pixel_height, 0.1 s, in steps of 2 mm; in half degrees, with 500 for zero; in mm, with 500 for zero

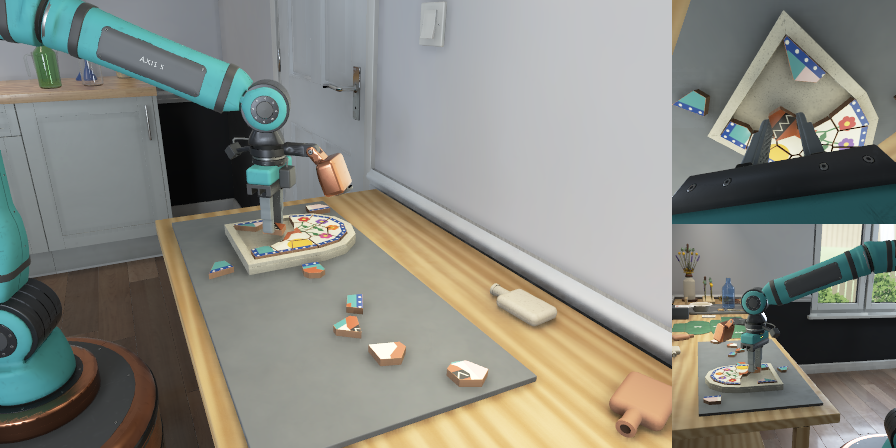R -123 365 910, 0 100 0, 27 0 96, 34. Camera 1204, 0 38 93, 100 0 0

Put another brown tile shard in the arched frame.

R272223418500500500496
